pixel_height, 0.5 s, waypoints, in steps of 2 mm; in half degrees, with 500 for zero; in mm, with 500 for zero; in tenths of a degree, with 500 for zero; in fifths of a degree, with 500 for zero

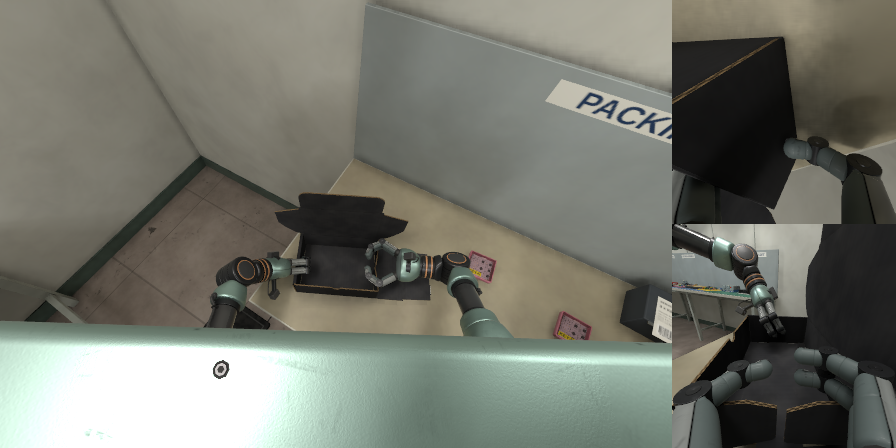R 78 747 279, -98 15 15, 13 -11 99, 20, tips 0 -20 129, 12 18 131, -12 17 130. L -106 807 301, 52 75 42, -86 44 27, 9, tips 0 9 124, 12 -17 129, -12 -17 131. Base. Head 2 62. Camera 1629, 0 88 47, 100 0 0

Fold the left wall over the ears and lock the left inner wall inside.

R364260441501500500499t500500500i500500500m500501501 L300260414501500500513t500509502i500493500m500493500 B500501500
